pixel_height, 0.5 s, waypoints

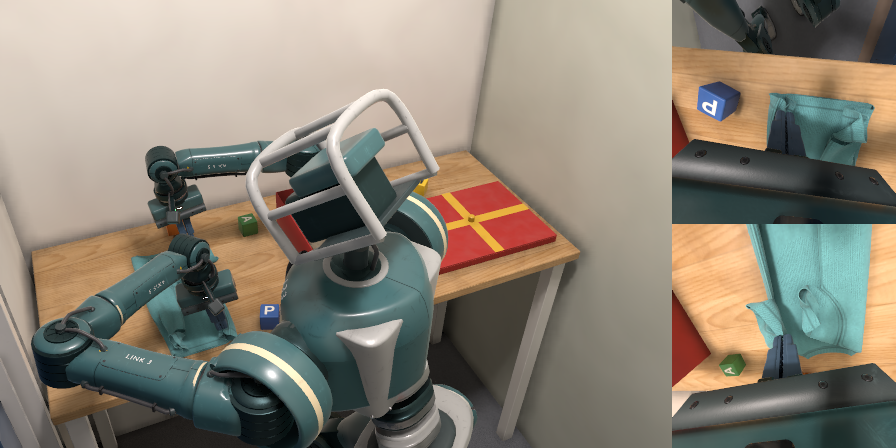R -317 938 1150, 14 99 7, -89 15 -42, 2. L -222 993 944, 18 98 9, -95 19 -25, 1. Base. Camera 1033, 1 61 79, 100 -2 0

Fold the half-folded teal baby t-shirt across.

R175245084502500497498 L215324037501491495499 B500500500
